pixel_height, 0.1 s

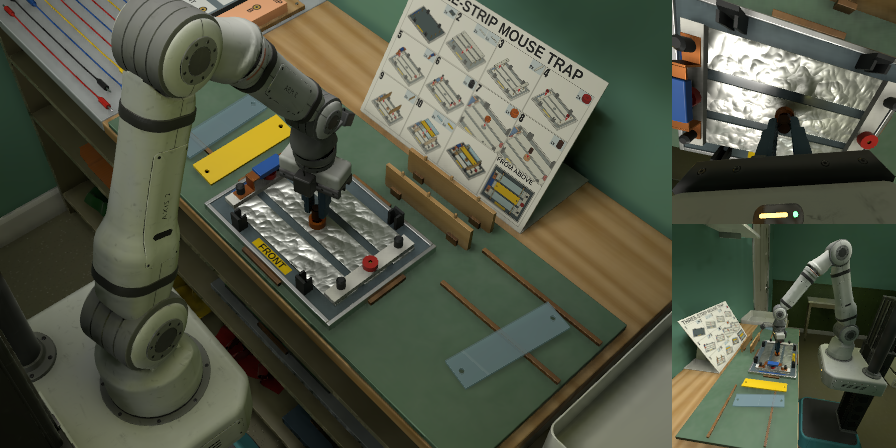R -42 1108 932, 0 100 0, 88 0 -48, 17. Base. Camera 1181, -1 78 63, 100 1 0

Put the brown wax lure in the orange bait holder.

R316209068500500500496 B500500500
